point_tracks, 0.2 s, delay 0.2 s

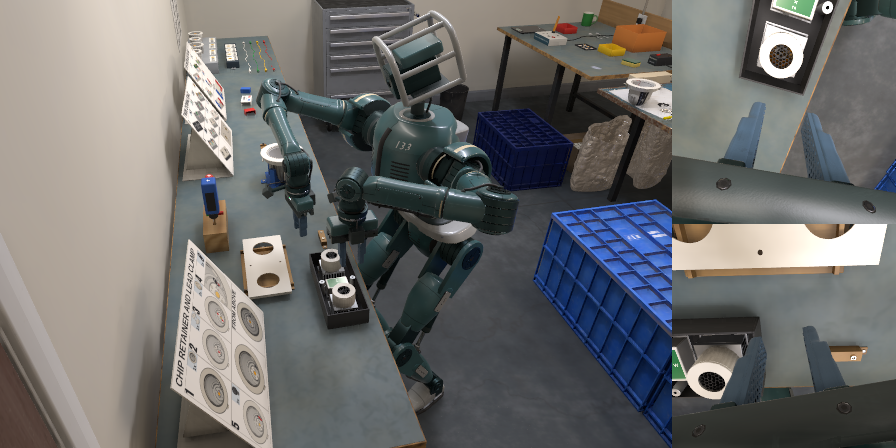R -103 12 1477, 1 82 57, -40 -52 76, 34. L 38 85 1227, 1 82 57, 96 -17 22, 34. Base. Camera 971, 0 -82 -57
0: (297.3, 191.7, 1.409)
1: (302.8, 232.2, 1.456)
2: (296.3, 222.4, 1.497)
10: (351.2, 217.0, 1.159)
11: (361.5, 256.1, 1.233)
12: (340.0, 260.2, 1.221)
base: (0.000, 0.000, 0.000)

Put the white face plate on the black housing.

0: (272.0, 182.8, 1.465)
1: (283.3, 219.1, 1.525)
2: (267.1, 215.5, 1.541)
10: (330.2, 223.3, 1.186)
11: (336.4, 257.2, 1.274)
12: (325.1, 269.5, 1.235)
